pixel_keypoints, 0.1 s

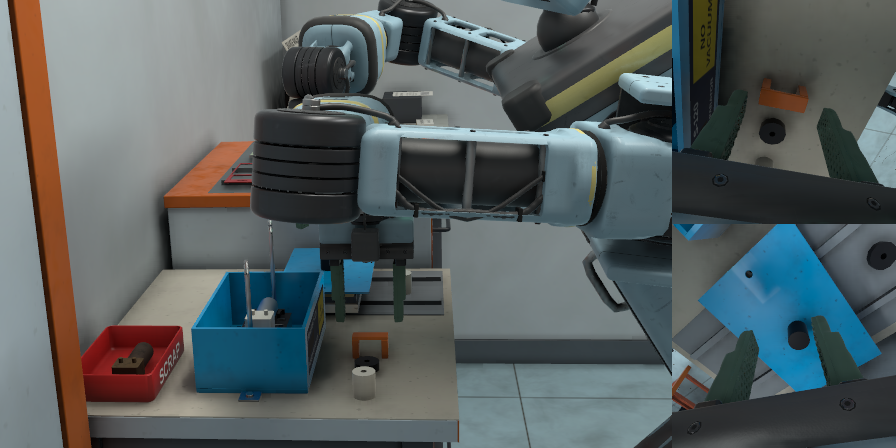R -23 -3 1365, 3 96 27, -85 -12 51, 46. L 41 106 1193, 4 96 27, 100 -1 -10, 60. Base. Camera 1290, -4 -96 -27

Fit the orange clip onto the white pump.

R485368519510491526466491510 L529486500565626500500626500 B500500500
